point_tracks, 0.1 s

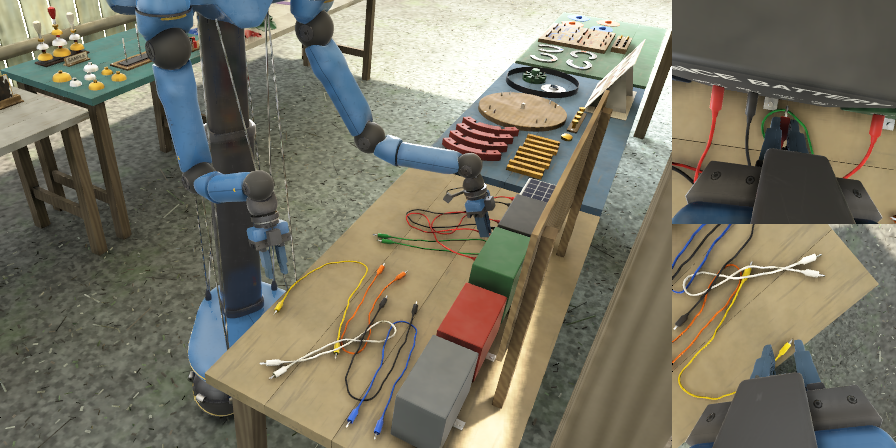R -151 119 1461, 17 96 24, -86 26 -43, 30. L 462 24 1781, 31 88 37, -50 48 -72, 12. Base. Camera 1079, 4 -82 -57
0: (266.0, 224.8, 1.433)
1: (284.2, 267.1, 1.472)
2: (266.3, 272.9, 1.450)
10: (475.9, 196.0, 1.736)
11: (482.6, 233.2, 1.769)
12: (485.9, 228.1, 1.792)
base: (0.000, 0.000, 0.000)

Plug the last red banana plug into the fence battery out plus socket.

0: (265.9, 224.7, 1.433)
1: (284.2, 267.0, 1.472)
2: (266.3, 272.8, 1.450)
10: (477.3, 196.6, 1.736)
11: (484.6, 232.8, 1.774)
12: (486.6, 229.6, 1.788)
